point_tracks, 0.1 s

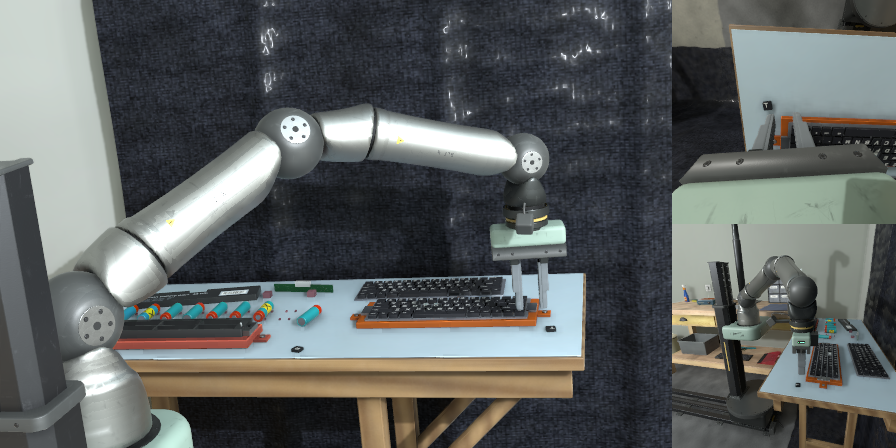R 303 118 1567, 10 97 23, -99 7 13, 25. Camera 548, -10 -97 -23
0: (525.8, 224.3, 1.539)
1: (544.8, 298.3, 1.564)
2: (515.5, 300.0, 1.570)

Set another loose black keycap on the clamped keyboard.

0: (540.6, 229.4, 1.530)
1: (559.5, 303.6, 1.555)
2: (530.0, 305.5, 1.560)
